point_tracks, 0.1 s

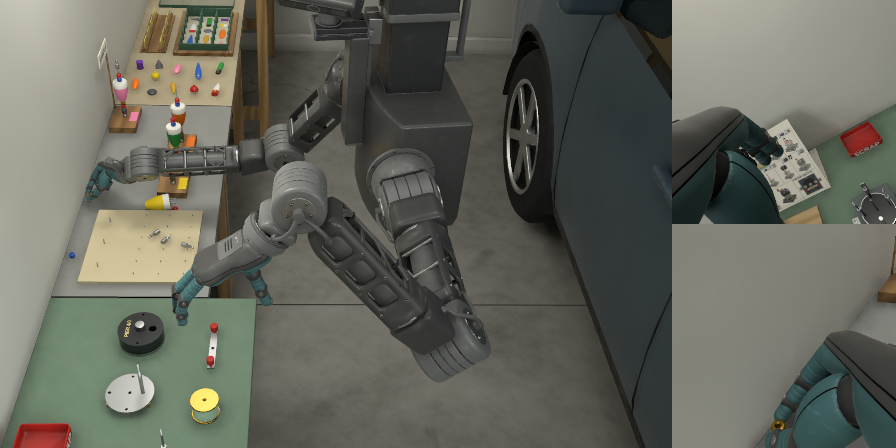R -655 -81 2142, -64 71 28, -37 -61 70, 2, tips 15 34 125, 16 59 126, 6 44 69, -10 41 62. L -158 112 1148, -4 76 65, 99 -7 14, 96, tips 15 12 123, 21 -106 124, 4 -106 125, -13 -107 122. Base. Camera 1389, 4 -76 -65
0: (114.2, 159.6, 2.108)
1: (89.4, 195.2, 2.134)
2: (88.1, 190.3, 2.150)
3: (0.015, 0.034, 0.125)
4: (0.016, 0.059, 0.126)
5: (0.006, 0.044, 0.069)
6: (-0.010, 0.041, 0.062)
10: (219.0, 238.4, 1.070)
11: (264.6, 297.9, 1.156)
12: (182.7, 304.7, 1.140)
13: (0.015, 0.012, 0.123)
14: (0.021, -0.106, 0.124)
15: (0.004, -0.106, 0.125)
16: (-0.013, -0.107, 0.122)
base: (0.000, 0.000, 0.000)

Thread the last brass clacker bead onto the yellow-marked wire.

0: (117.8, 143.0, 2.096)
1: (92.9, 179.1, 2.122)
2: (91.5, 174.7, 2.136)
3: (0.015, 0.039, 0.124)
4: (0.016, 0.054, 0.125)
10: (219.2, 238.5, 1.071)
11: (264.7, 297.9, 1.157)
12: (182.9, 304.7, 1.141)
